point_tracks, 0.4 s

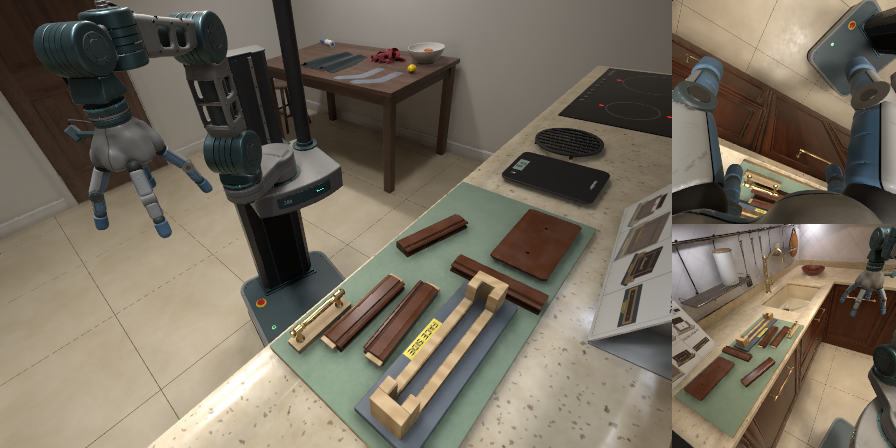R -335 -40 650, 9 77 63, 86 -38 34, 160, tips 0 -93 158, 93 0 158, 0 93 158, -93 0 158. Base. Camera 1500, -9 -77 -63
0: (124.1, 142.4, 0.574)
1: (101.9, 220.0, 0.619)
2: (202.7, 184.9, 0.680)
3: (0.000, -0.093, 0.158)
4: (0.093, 0.000, 0.158)
5: (0.000, 0.093, 0.158)
6: (-0.093, 0.000, 0.158)
base: (0.000, 0.000, 0.000)

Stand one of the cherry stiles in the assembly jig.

0: (124.5, 143.6, 0.573)
1: (102.3, 221.1, 0.618)
2: (203.2, 185.9, 0.679)
base: (0.077, 0.000, 0.002)
